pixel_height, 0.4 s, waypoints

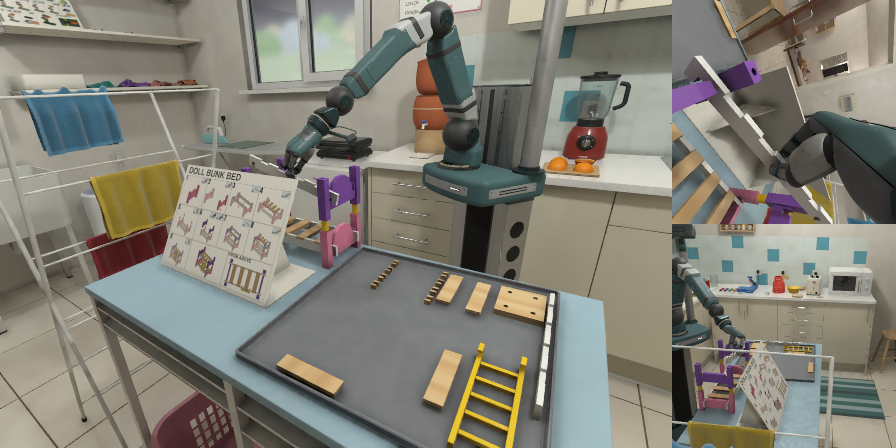R -133 220 924, -42 88 24, -57 -5 -82, 0, tips 16 37 124, 16 55 126, 6 44 66. Base. Camera 462, -2 37 93, 100 4 0

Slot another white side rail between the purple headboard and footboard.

R288180225499500502501t501509497i502490496m500500500 B500500500
